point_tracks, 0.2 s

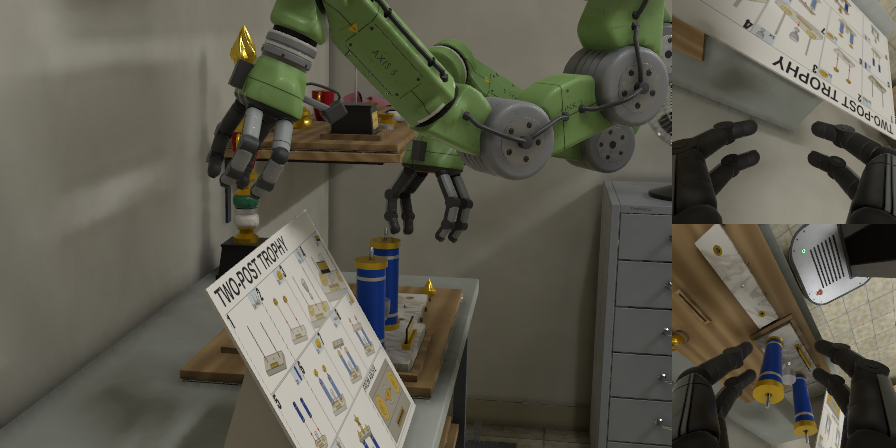R 138 8 1630, -12 99 4, 77 12 -62, 68, tips 18 -42 147, 18 42 147, -18 42 147, -18 -42 147. L -116 -43 1178, -39 92 6, 31 19 -93, 54, tips 18 35 134, 18 -35 134, -18 -34 134, -18 35 134. Base. Camera 1270, 0 -98 -19
0: (433.3, 151.8, 1.625)
1: (400.7, 224.7, 1.657)
2: (447.1, 231.7, 1.603)
3: (0.018, -0.042, 0.147)
4: (0.018, 0.042, 0.147)
5: (-0.018, 0.042, 0.147)
6: (-0.018, -0.042, 0.147)
10: (272.8, 86.4, 1.171)
11: (239.1, 190.2, 1.143)
12: (225.0, 179.9, 1.212)
13: (0.018, 0.035, 0.134)
14: (0.018, -0.035, 0.134)
15: (-0.018, -0.034, 0.134)
16: (-0.018, 0.035, 0.134)
base: (0.000, 0.000, 0.000)

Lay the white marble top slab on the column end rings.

0: (423.0, 172.6, 1.664)
1: (392.9, 244.2, 1.695)
2: (442.9, 250.3, 1.653)
10: (272.4, 86.7, 1.170)
11: (238.8, 190.6, 1.143)
12: (224.6, 180.2, 1.212)
15: (-0.018, -0.034, 0.133)
16: (-0.018, 0.034, 0.134)
